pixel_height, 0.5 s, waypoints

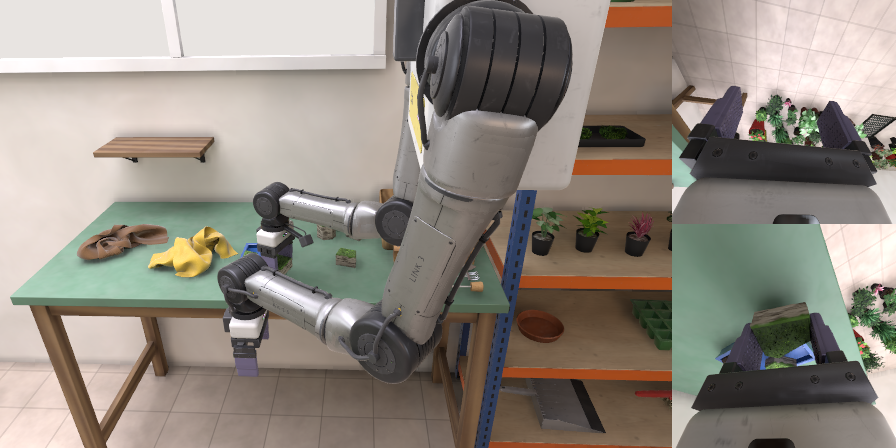R -160 646 1043, 0 100 -1, -44 -1 -90, 59. L -176 656 726, 0 100 0, -7 0 -100, 94. Base. Camera 710, -1 46 89, 100 2 0

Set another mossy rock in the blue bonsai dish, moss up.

R255255066500604500485 L253350055
